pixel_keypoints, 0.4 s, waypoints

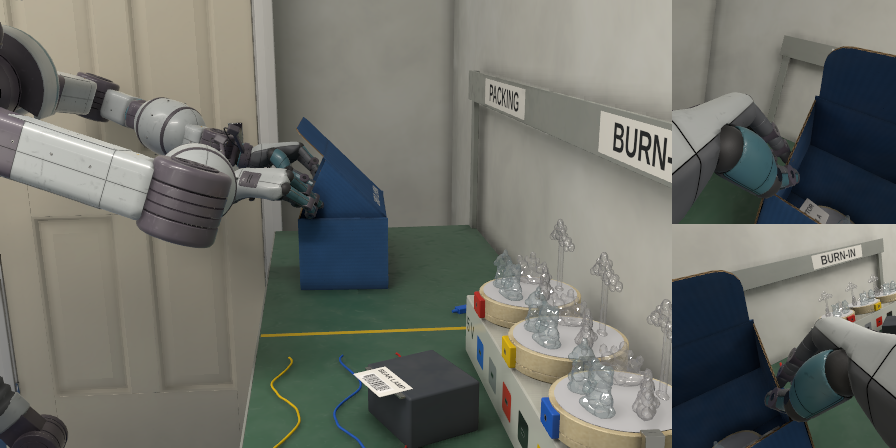R -56 -36 1561, 70 44 56, 66 -10 -75, 2, tips 32 44 154, 30 73 157, 6 61 151. L -52 -101 1807, 70 66 -28, -67 46 -59, 2, tips 26 -45 154, 29 -74 157, 6 -62 151. Base. Camera 538, -2 -97 -25

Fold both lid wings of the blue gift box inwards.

R427431498465474501475471499t500499500i500501500m500501500 L443385500471438497480430499t500500500i500499500m500498500 B500500500
